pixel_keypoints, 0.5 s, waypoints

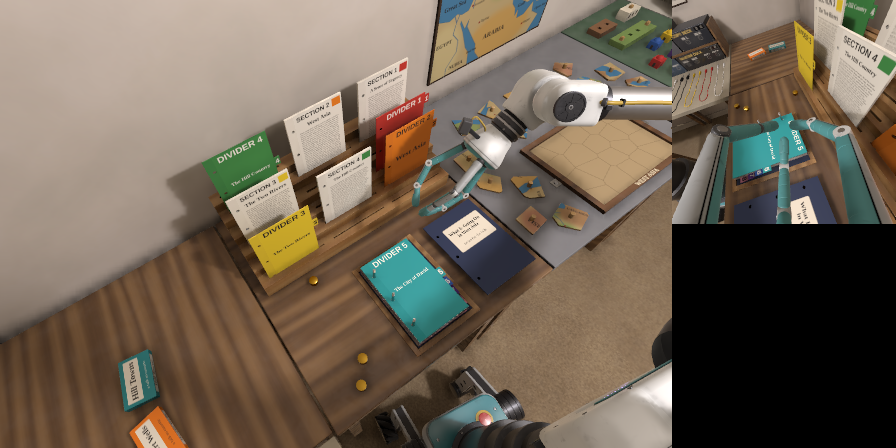R 181 -33 776, -63 67 39, 12 -41 90, 20, tips 0 -16 200, 14 8 200, -14 9 199. Base. Camera 1607, -9 -54 -84

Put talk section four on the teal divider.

R586350464544421486538404464t500500500i500500500m500500500 B500500500
